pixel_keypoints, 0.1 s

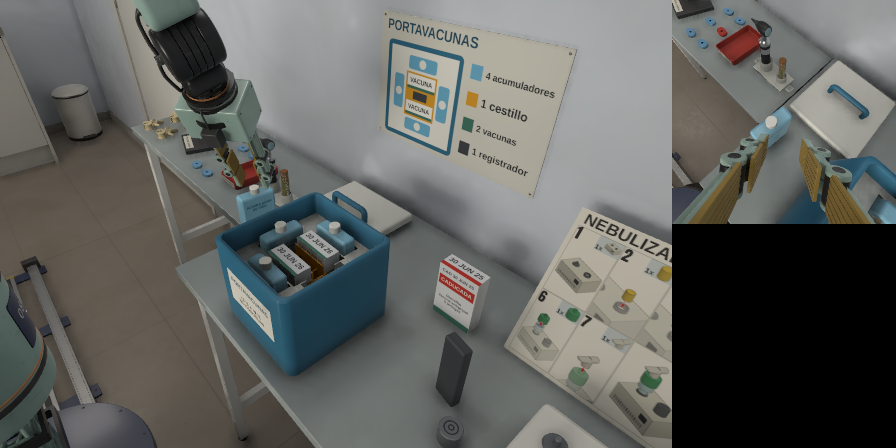R -182 -105 954, 11 48 87, 97 12 -19, 48. Camera 712, -2 -80 -59

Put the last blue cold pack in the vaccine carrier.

R399372549401420544429424547
